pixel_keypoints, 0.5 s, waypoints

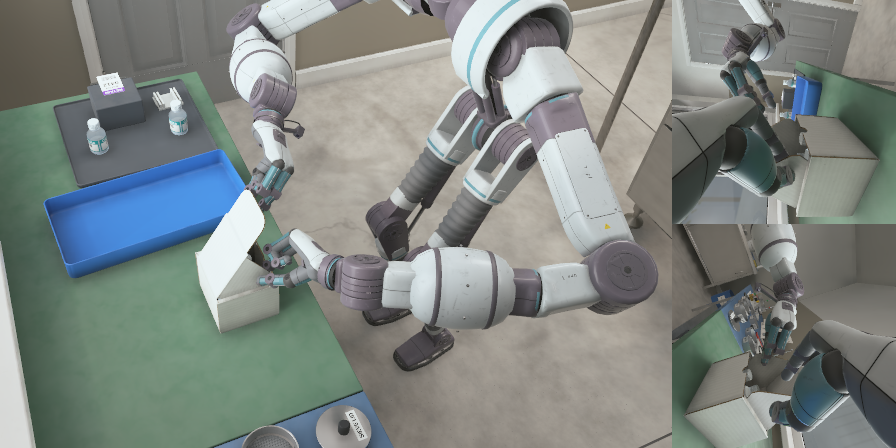R -169 -43 1479, -47 88 2, 49 28 -82, 20, tips 21 29 153, 23 86 155, 9 54 93. L -142 96 1403, -83 39 40, 17 86 -48, 0, tips 22 -44 153, 25 -64 155, 9 -55 80. Base. Camera 1234, 5 -68 -73

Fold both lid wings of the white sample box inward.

R440363482414439490415443482t500500500i500500500m500500499 L477538501t501495499i501506498m500499499 B500500500
